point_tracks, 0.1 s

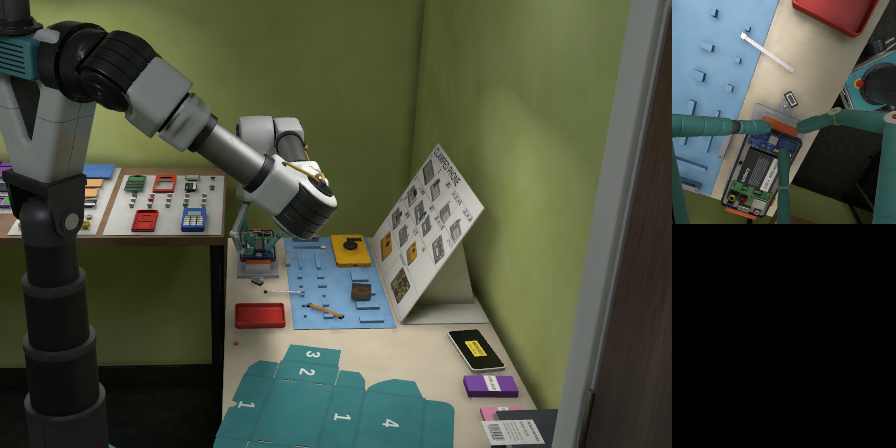R -180 79 1899, -1 94 35, -100 -2 1, 34, tips 0 -23 168, 20 12 167, -20 11 167. Base. Camera 1677, 4 -92 -39
0: (254.8, 207.9, 1.856)
1: (267.6, 257.7, 1.898)
2: (244.0, 257.3, 1.899)
3: (0.000, -0.023, 0.168)
4: (0.020, 0.012, 0.167)
5: (-0.020, 0.011, 0.167)
base: (0.000, 0.000, 0.000)

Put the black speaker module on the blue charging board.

0: (253.7, 208.9, 1.853)
1: (267.5, 257.8, 1.900)
2: (243.7, 259.6, 1.891)
4: (0.020, 0.012, 0.168)
5: (-0.021, 0.011, 0.167)
